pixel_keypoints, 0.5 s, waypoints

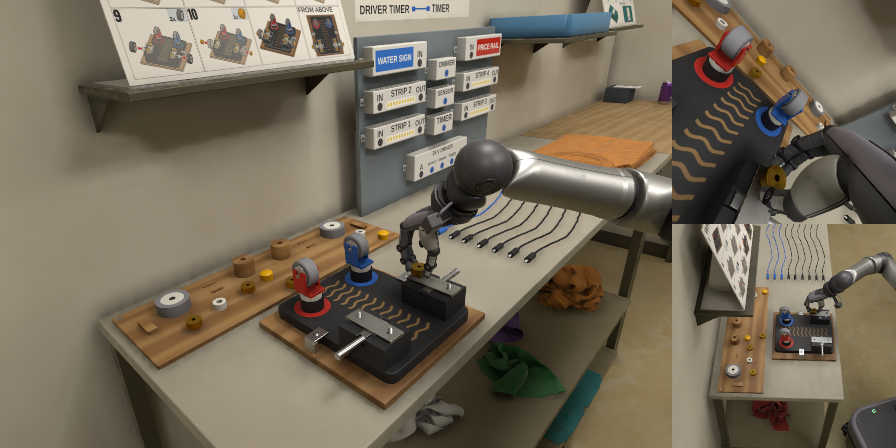R 129 67 698, 6 92 39, -55 -29 78, 18, tips 13 23 104, 20 54 105, 5 54 105, -9 36 47. Base. Camera 426, -5 -91 -40

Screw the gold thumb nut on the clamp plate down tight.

R583453495581567505580556492t503512497i499493498m500493497r500500500 B500500500
